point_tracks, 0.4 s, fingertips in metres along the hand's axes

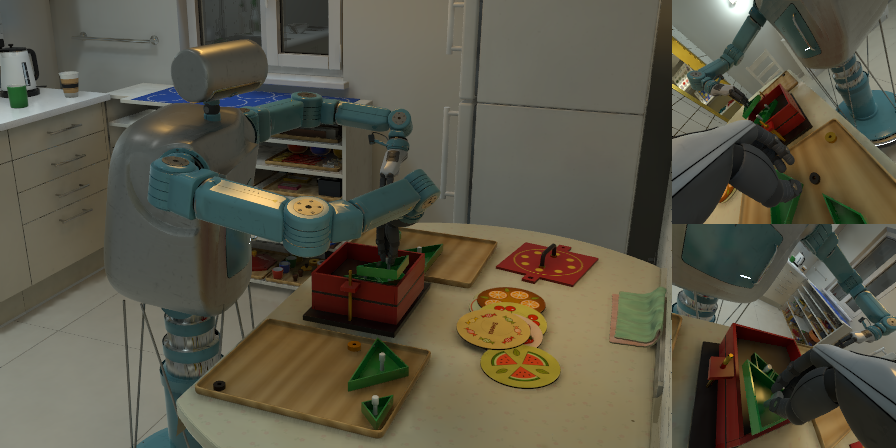R 122 76 1766, 0 93 37, -37 -35 86, 4, tips 15 37 124, 23 57 126, 6 55 125. L 147 -71 2173, 1 94 33, 22 -33 92, 21, tips 15 -29 124, 24 -65 126, 6 -65 125. Base. Camera 1614, -1 -94 -35
0: (389.5, 207.3, 1.722)
1: (390.3, 258.2, 1.756)
2: (385.9, 254.3, 1.777)
3 thumb: (0.015, 0.037, 0.124)
4 index: (0.023, 0.057, 0.126)
5 middle: (0.006, 0.055, 0.125)
10: (388.0, 156.5, 2.133)
11: (388.4, 195.6, 2.192)
12: (386.1, 199.9, 2.154)
13 thumb: (0.015, -0.029, 0.124)
14 index: (0.024, -0.065, 0.126)
15 middle: (0.006, -0.065, 0.125)
base: (0.000, 0.000, 0.000)

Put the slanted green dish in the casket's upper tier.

0: (389.5, 207.2, 1.722)
1: (390.0, 257.8, 1.757)
2: (386.3, 254.5, 1.775)
3 thumb: (0.016, 0.046, 0.121)
4 index: (0.022, 0.051, 0.123)
5 middle: (0.006, 0.051, 0.123)
10: (391.0, 168.3, 2.210)
11: (392.5, 205.5, 2.271)
12: (387.8, 209.9, 2.235)
14 index: (0.024, -0.066, 0.126)
